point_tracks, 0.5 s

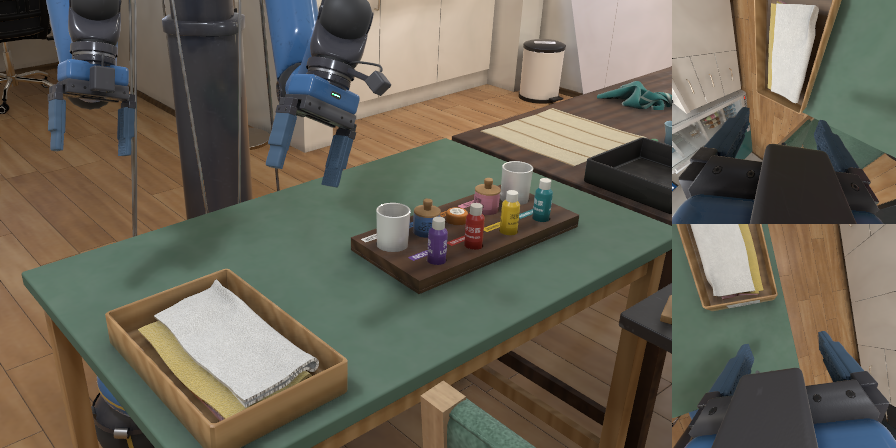R -372 -119 1178, -2 100 0, -78 -2 -62, 94. L -44 -77 1080, -25 97 -3, 71 21 67, 94. Base. Camera 1458, -1 -89 -46
0: (92.7, 65.9, 1.179)
1: (126.4, 147.6, 1.214)
2: (53.1, 141.4, 1.143)
10: (325.6, 85.4, 1.084)
11: (333.0, 178.2, 1.118)
12: (272.3, 157.0, 1.042)
base: (0.000, 0.000, 0.000)

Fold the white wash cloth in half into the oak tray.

0: (71.4, 66.5, 1.195)
1: (105.0, 147.5, 1.222)
2: (30.8, 139.3, 1.152)
10: (324.1, 82.1, 1.104)
11: (331.4, 173.7, 1.135)
12: (271.7, 151.3, 1.060)
base: (0.000, 0.000, -0.001)
